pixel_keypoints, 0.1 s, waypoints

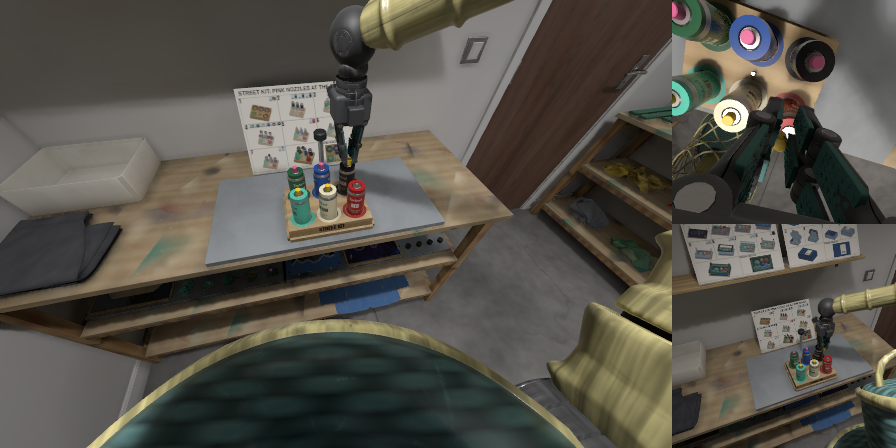R 30 -183 579, 0 64 77, 97 -18 16, 13. Camera 1379, 0 -65 -76

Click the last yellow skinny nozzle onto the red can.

R521336525515406523522404519
